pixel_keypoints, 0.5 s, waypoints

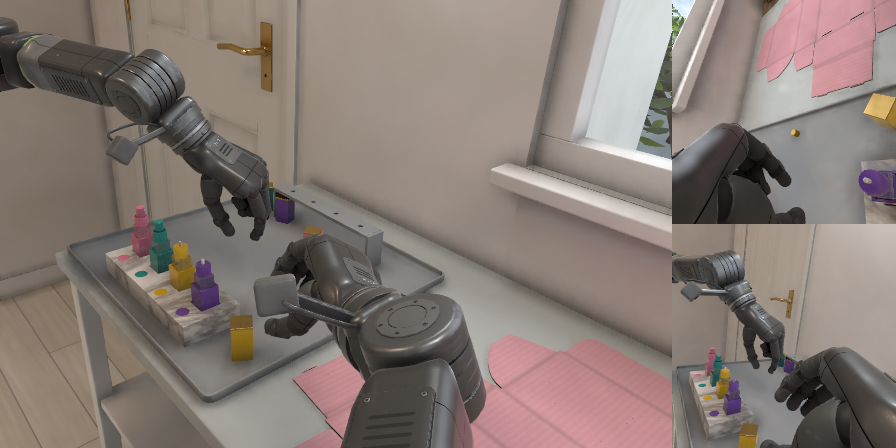R -55 75 551, -58 40 71, 12 -82 56, 36, tips 15 21 124, 21 72 125, 4 72 125, -12 73 122, -28 75 109. L -130 8 769, 2 77 64, -97 -15 20, 12, tips 15 -28 124, 15 -66 126, 6 -44 74, -10 -40 66, -22 -39 59. Base. Camera 472, 5 -90 -44

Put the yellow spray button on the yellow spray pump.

R516548500438654497449572502t500500500i500500500m500500500r500500500l500500500 L487457493476557497501562498t500500500i499500500m500500500r500500500l500500500 B500500500
